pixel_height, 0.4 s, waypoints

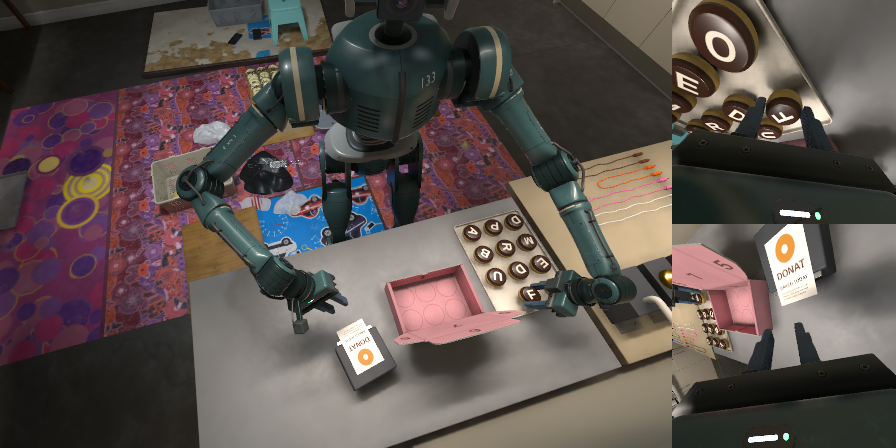R -15 786 204, 57 82 -7, -79 52 -33, 30. L 533 903 257, -31 93 20, -52 1 -85, 50. Base. Camera 946, -2 88 48, 100 2 0

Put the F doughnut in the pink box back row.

R336304161 L528285086500546501499 B500500500
